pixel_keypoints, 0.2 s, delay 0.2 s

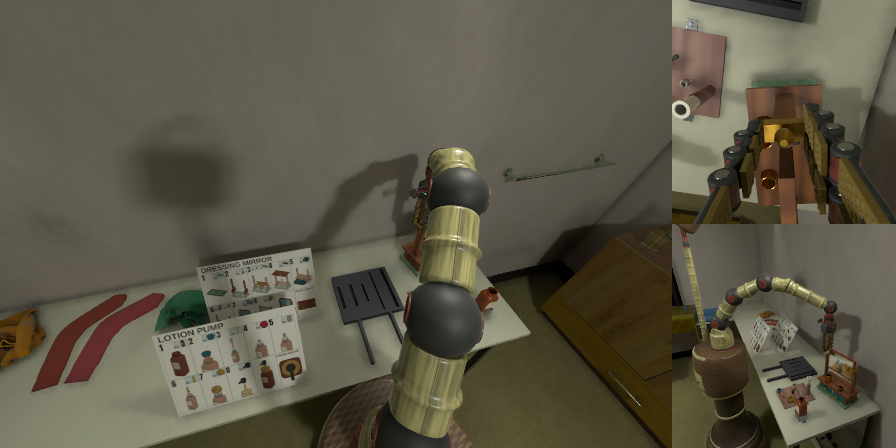R 346 -8 1051, -1 73 68, -45 -61 65, 34. Base. Head -33 43. Camera 1016, 0 -73 -69

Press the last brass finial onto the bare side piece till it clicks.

R592460502586498512582494492 B500500500
